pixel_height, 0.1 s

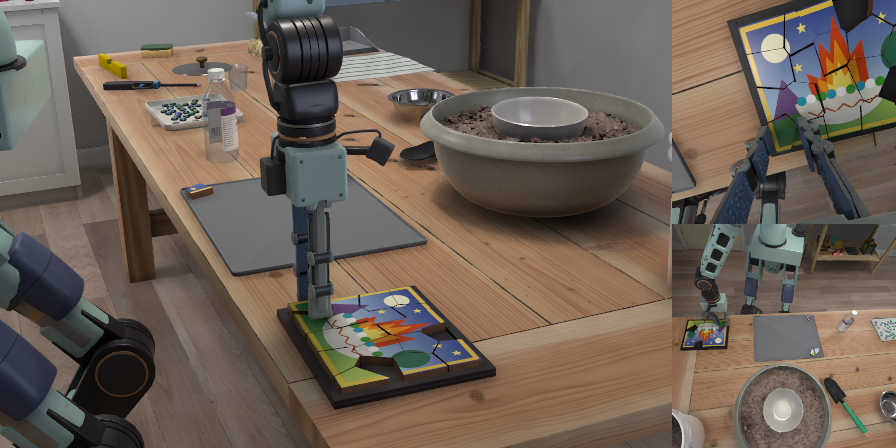R -40 471 989, 0 100 -1, 32 0 -95, 35. Base. Camera 510, -1 37 93, 100 3 0

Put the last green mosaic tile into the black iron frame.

R312290039500501500517
